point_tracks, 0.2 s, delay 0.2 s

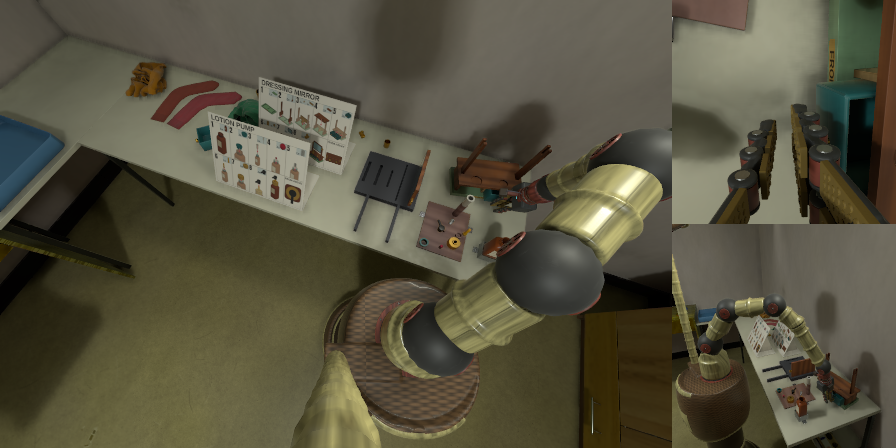R 646 -67 1032, 3 15 99, 14 -98 15, 13. Base. Head 2 67. Camera 986, 0 -39 -92
0: (517.5, 198.8, 0.914)
1: (497.1, 210.2, 1.030)
2: (497.5, 202.1, 1.035)
base: (0.000, 0.000, 0.000)
head: (0.028, 1.166)

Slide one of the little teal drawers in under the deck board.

0: (516.8, 192.5, 0.922)
1: (496.7, 204.5, 1.038)
2: (497.1, 196.5, 1.043)
